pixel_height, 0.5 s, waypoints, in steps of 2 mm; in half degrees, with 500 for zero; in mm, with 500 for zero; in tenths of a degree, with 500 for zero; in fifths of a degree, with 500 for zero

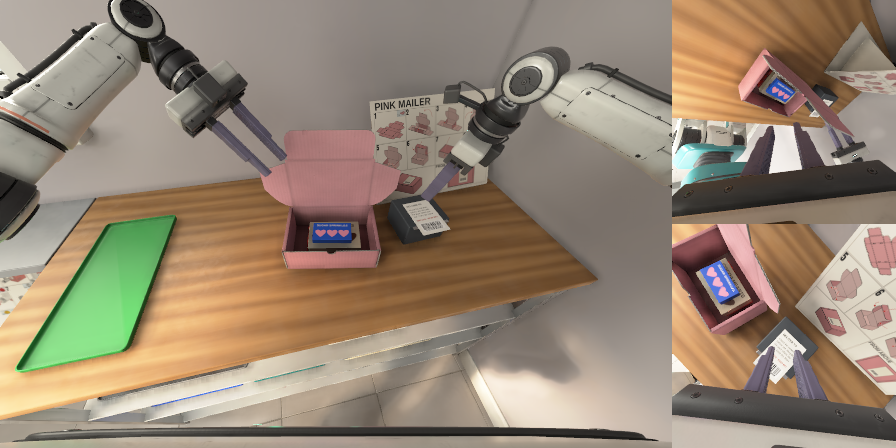R 230 343 418, -18 96 22, 63 -5 77, 35. L -126 246 385, 65 73 -21, 57 -29 77, 35. Base. Head 0 48. Camera 1354, 0 74 67, 100 0 0

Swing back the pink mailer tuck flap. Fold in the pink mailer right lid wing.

R420163534500448502500 L254144562467465460500 B500500500 E500500
